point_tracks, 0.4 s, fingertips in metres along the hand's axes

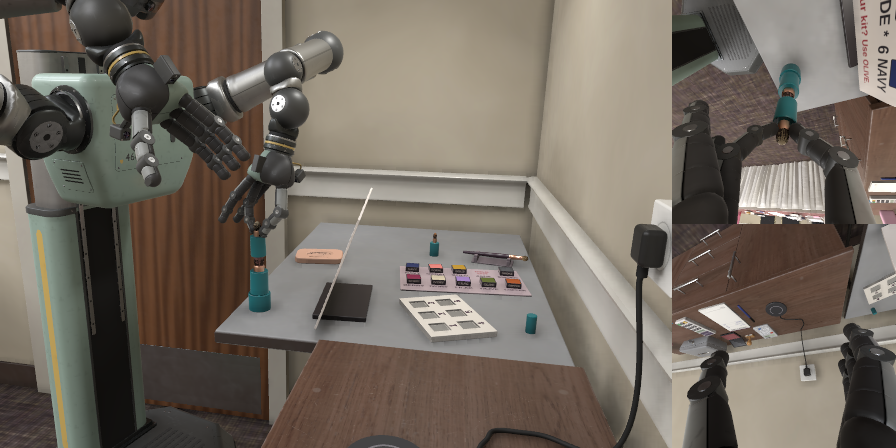R -182 -74 711, 55 83 -10, 47 -21 86, 126, tips 0 -75 145, 23 74 147, 0 74 147, -23 74 147. L -148 5 1069, -25 97 5, 78 23 -58, 10, tips 0 14 145, 23 -87 141, 0 -13 146, -23 -79 145. Base. Camera 440, 1 -97 -25
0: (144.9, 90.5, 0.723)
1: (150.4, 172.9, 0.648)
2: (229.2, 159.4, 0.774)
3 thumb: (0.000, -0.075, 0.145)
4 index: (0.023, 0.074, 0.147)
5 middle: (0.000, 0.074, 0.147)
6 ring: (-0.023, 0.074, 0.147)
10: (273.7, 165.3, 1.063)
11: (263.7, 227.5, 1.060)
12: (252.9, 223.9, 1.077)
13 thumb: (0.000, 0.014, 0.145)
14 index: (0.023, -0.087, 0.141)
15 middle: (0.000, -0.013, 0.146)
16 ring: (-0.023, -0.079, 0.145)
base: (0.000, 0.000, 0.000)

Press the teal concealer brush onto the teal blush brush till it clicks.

0: (144.8, 90.6, 0.723)
1: (150.4, 173.1, 0.648)
2: (229.2, 159.5, 0.774)
10: (273.8, 178.6, 1.071)
11: (262.0, 239.8, 1.070)
12: (254.8, 237.2, 1.082)
13 thumb: (0.000, 0.004, 0.141)
14 index: (0.023, -0.088, 0.141)
15 middle: (0.000, 0.002, 0.139)
16 ring: (-0.023, -0.078, 0.145)
